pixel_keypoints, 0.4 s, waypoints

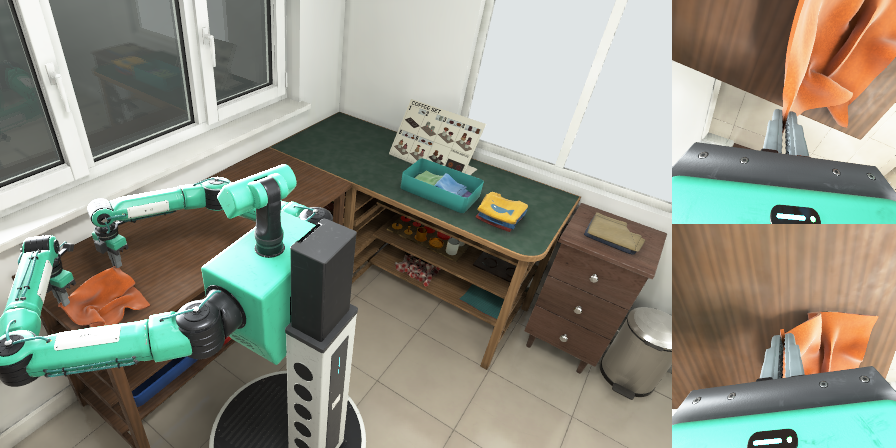R -742 132 1625, -4 80 59, 85 33 -40, 4. L -839 237 1479, -4 80 59, 93 24 -28, 5. Base. Camera 1963, 5 -80 -60

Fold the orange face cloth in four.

R275496478279536480286542478 L215550475232598476223592479
